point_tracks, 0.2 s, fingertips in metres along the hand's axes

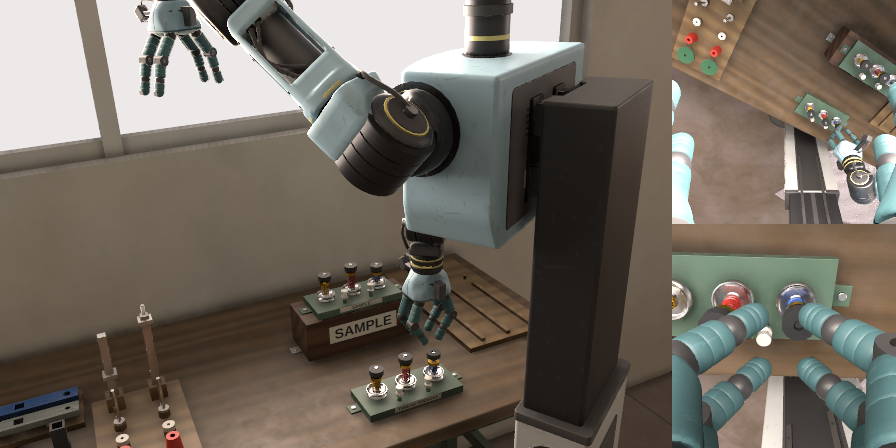R 173 205 1222, 5 93 37, 90 -20 38, 16, tips 19 -16 131, 19 16 131, -19 16 131, -19 -16 131. L -264 -246 1101, 5 93 37, 59 -33 73, 112, tips 19 66 131, 19 -66 131, -19 -66 131, -19 66 131. Base. Camera 777, -5 -93 -37
0: (425.7, 273.9, 1.177)
1: (417.3, 332.6, 1.215)
2: (433.2, 327.7, 1.229)
3 thumb: (0.019, -0.016, 0.131)
4 index: (0.019, 0.016, 0.131)
5 middle: (-0.019, 0.016, 0.131)
6 ring: (-0.019, -0.016, 0.131)
10: (171.2, 7.1, 1.056)
11: (209.8, 74.3, 1.149)
12: (150.7, 87.0, 1.053)
13 thumb: (0.019, 0.066, 0.131)
14 index: (0.019, -0.066, 0.131)
15 middle: (-0.019, -0.066, 0.131)
16 ring: (-0.019, 0.066, 0.131)
base: (0.000, 0.000, 0.000)

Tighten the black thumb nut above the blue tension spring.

0: (427.9, 276.4, 1.177)
1: (423.6, 336.9, 1.209)
2: (432.0, 328.1, 1.236)
3 thumb: (0.019, -0.017, 0.131)
10: (171.3, 7.1, 1.056)
11: (209.8, 74.3, 1.149)
12: (150.8, 87.0, 1.053)
